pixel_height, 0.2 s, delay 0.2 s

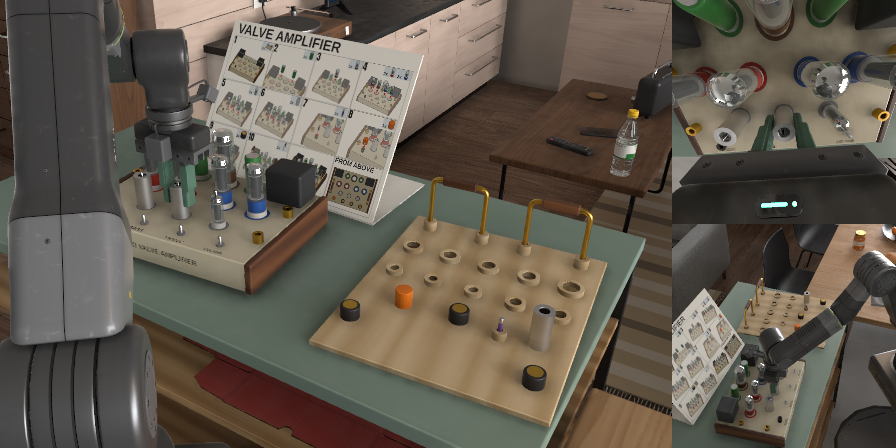R -244 518 999, 0 100 0, 89 0 -45, 27. Base. Camera 610, 0 49 87, 100 -1 0

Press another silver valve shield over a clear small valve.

R179195091500500500517 B500500500
